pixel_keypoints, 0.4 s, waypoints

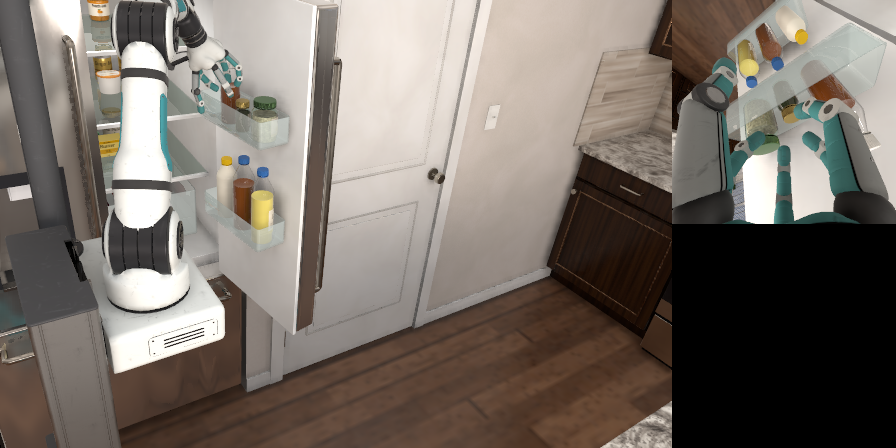R -297 -366 1530, 31 59 75, 64 -71 29, 88, tips 0 -90 147, 32 -11 147, 19 26 146, -19 26 146, -32 -11 147. Camera 2019, 9 -85 -51

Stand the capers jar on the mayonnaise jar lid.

R367240505373314507403272506t500500500i500500500m500500500r500500500l500500500
